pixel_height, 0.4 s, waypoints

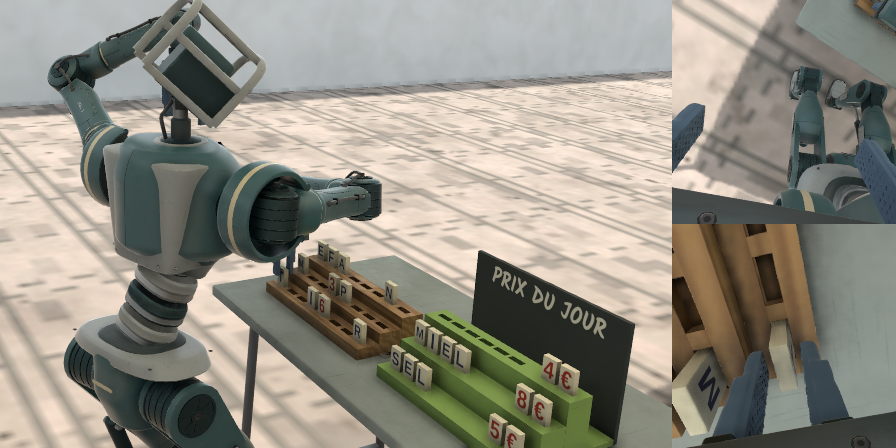R -94 779 2057, -1 100 0, -86 0 -51, 25. L -327 412 2051, 0 100 1, 75 0 -66, 110. Base. Camera 846, 1 31 95, 100 -4 0

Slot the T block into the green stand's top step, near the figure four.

R282270062500500500500 L184114434499500500500 B500500500
